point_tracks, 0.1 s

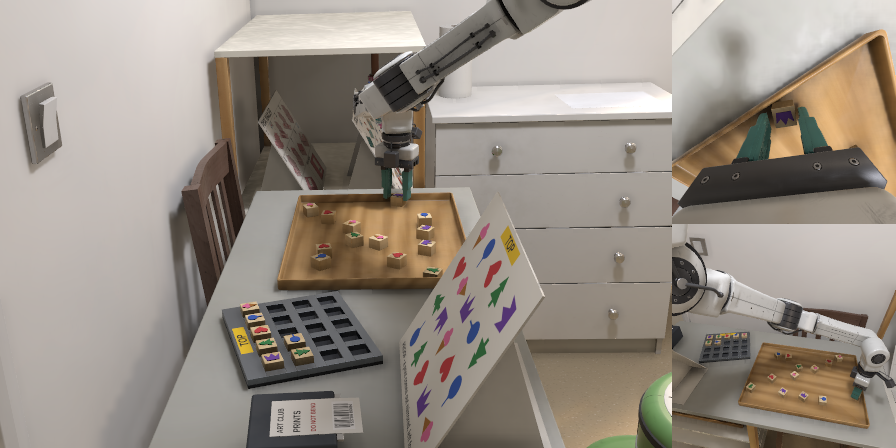R 148 -74 1933, 3 93 35, 90 12 -41, 40. Base. Camera 660, -3 -93 -36
0: (395.8, 144.7, 1.891)
1: (384.7, 191.2, 1.946)
2: (407.7, 193.9, 1.921)
base: (0.000, 0.000, 0.000)

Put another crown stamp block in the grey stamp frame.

0: (395.7, 146.2, 1.892)
1: (384.6, 192.7, 1.947)
2: (407.6, 195.4, 1.922)
